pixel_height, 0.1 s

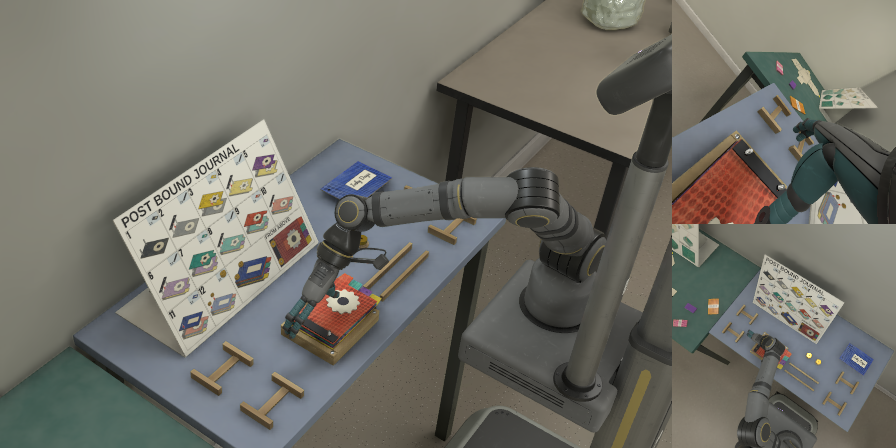R 1 1190 1144, -9 99 6, -62 -1 -79, 81, tips 12 -28 93, 18 108 91, 3 104 95. Base. Camera 1264, 2 64 76, 100 -4 0

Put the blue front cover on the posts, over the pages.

R313316073t501497496i500501499m500507496 B500500500
